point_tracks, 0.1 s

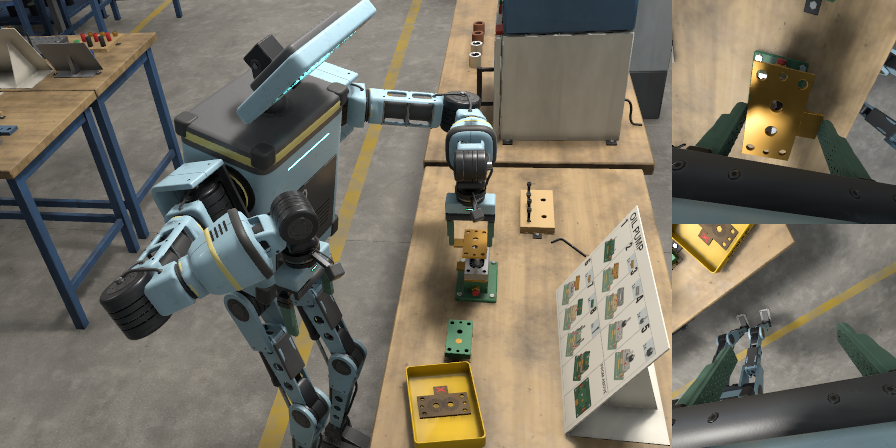R -46 155 1285, 11 80 59, -52 56 -65, 110. L 320 38 1652, 12 80 58, -97 -3 24, 78. Base. Camera 1196, -11 -80 -59
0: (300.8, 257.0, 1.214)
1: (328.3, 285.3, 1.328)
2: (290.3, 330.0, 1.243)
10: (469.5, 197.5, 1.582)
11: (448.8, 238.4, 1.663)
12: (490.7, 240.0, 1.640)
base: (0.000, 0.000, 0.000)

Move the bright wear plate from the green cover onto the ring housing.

0: (300.8, 257.0, 1.214)
1: (328.3, 285.4, 1.328)
2: (290.3, 330.0, 1.243)
10: (471.4, 195.6, 1.604)
11: (452.9, 235.9, 1.685)
12: (490.0, 237.4, 1.664)
